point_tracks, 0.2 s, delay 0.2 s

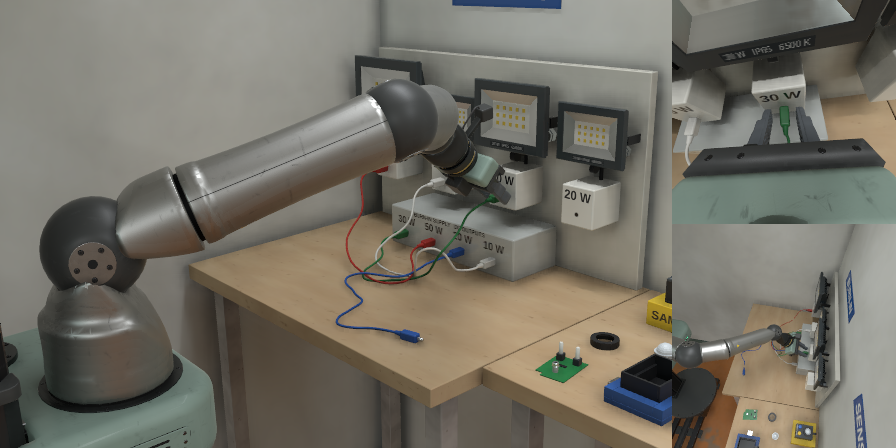R 284 -55 1536, 59 43 68, 62 30 -73, 34. Base. Camera 573, -4 -95 -30
0: (460.7, 160.1, 1.454)
1: (482.5, 188.3, 1.556)
2: (505.0, 196.6, 1.516)
base: (0.000, 0.000, 0.000)

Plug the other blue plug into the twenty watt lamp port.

0: (458.1, 158.5, 1.449)
1: (480.2, 186.7, 1.551)
2: (502.8, 195.0, 1.511)
